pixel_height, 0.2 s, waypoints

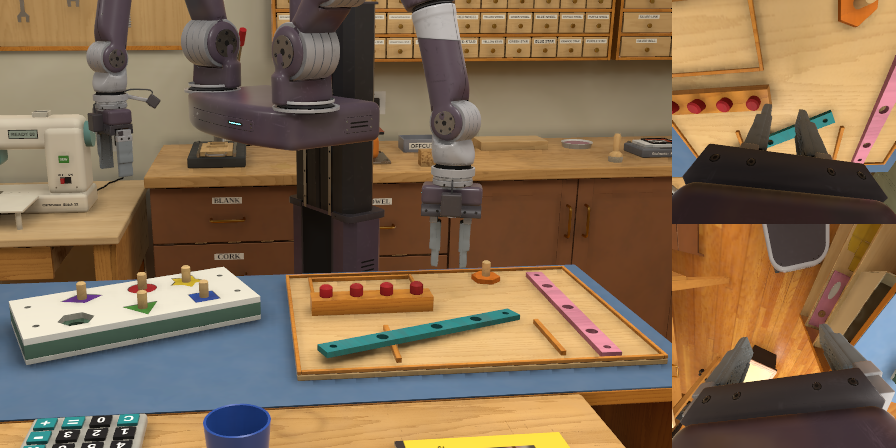R -461 334 1633, 0 100 0, 60 0 -80, 94. L 185 407 1240, -2 100 -6, 99 1 -16, 34. Base. Camera 501, 0 27 96, 100 0 0

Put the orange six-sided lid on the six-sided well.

R115165167500500500500 L468250094500493499500 B500500500
